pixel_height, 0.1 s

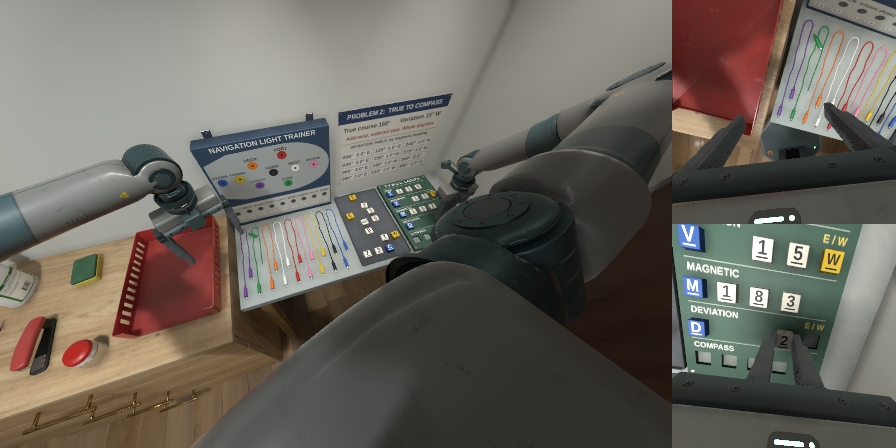R 424 713 553, 0 100 0, 95 0 31, 25. L -327 528 312, 0 100 0, 74 0 67, 128. Base. Camera 750, 0 81 58, 100 0 0

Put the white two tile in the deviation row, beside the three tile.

R440215030500500500475 L215243222500500500500 B500500500
